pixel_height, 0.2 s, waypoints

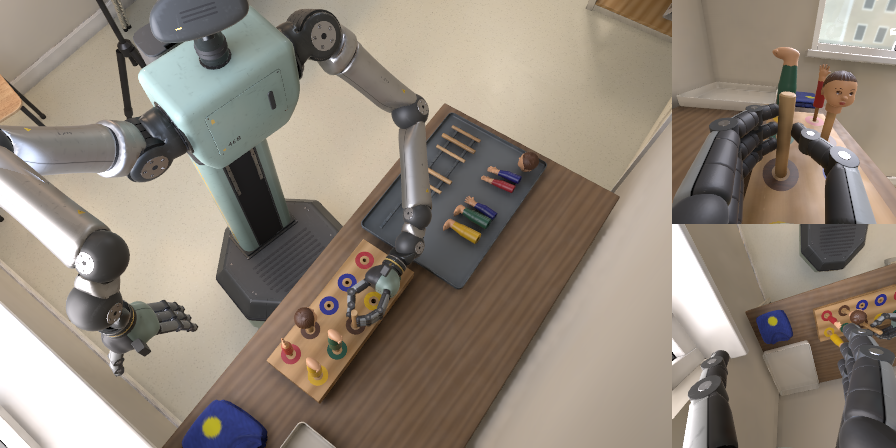R -404 992 249, 0 100 0, 77 0 64, 126, tips 0 -75 145, 23 74 147, 0 74 147, -23 74 147. L -33 1337 396, -61 2 -80, -80 -1 61, 12, tips 0 16 145, 23 -14 147, 0 -14 147, -23 -14 146. Base. Camera 1454, -6 90 44, 100 6 0

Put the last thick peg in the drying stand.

R151342462500500500500i500500500m500500500r500500500 L356315112500500500488t500490496i500506498m500505498r500505499 B500500500
